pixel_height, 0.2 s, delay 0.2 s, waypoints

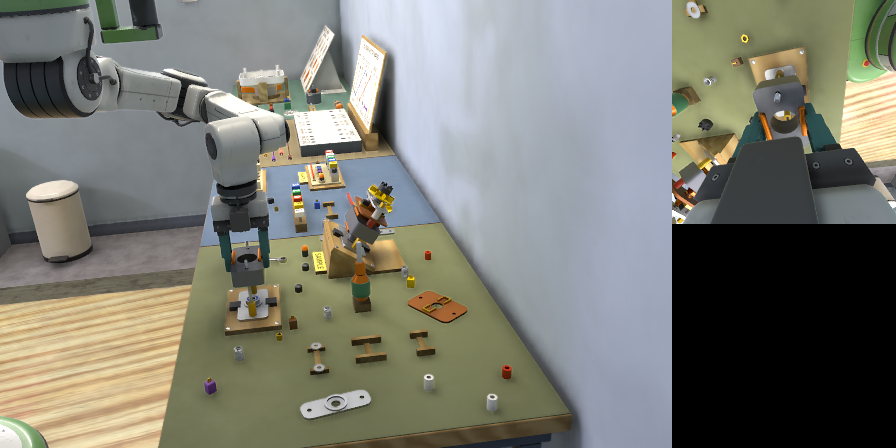R -191 502 1001, 1 100 1, -99 1 -11, 56. Base. Camera 608, -2 40 92, 100 6 0

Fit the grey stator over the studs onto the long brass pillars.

R247266094499500498490 B501500500
